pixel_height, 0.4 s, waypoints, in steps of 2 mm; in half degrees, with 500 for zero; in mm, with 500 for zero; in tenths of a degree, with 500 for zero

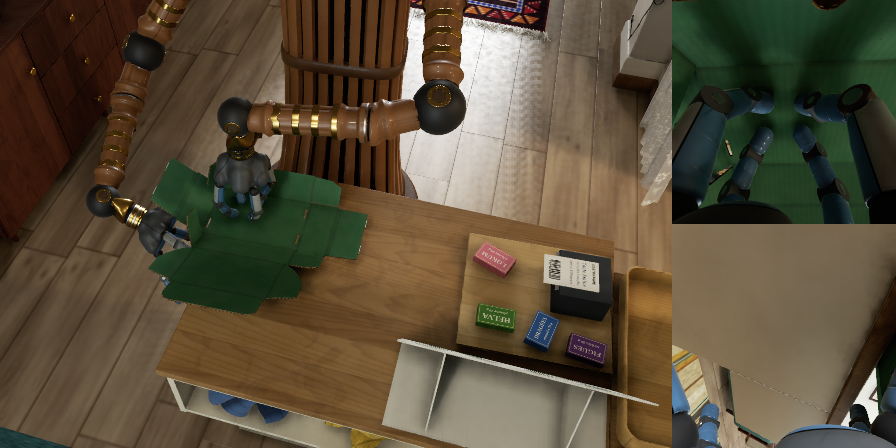R -307 1372 992, 88 39 -26, 12 -72 -68, 195, tips 0 -137 159, 137 0 162, 1 139 162, -138 0 162. L -204 1247 1041, -2 100 -2, 87 3 50, 41, tips 0 28 179, 28 0 179, 0 -33 181, -28 0 179. Base. Camera 2119, 1 78 62, 100 -1 0

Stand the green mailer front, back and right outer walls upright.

R205253377494499502500t500501500i501500499m500500500r500500500 L246207429502501497512t500500501i500500500m511488505r500500500 B500500500
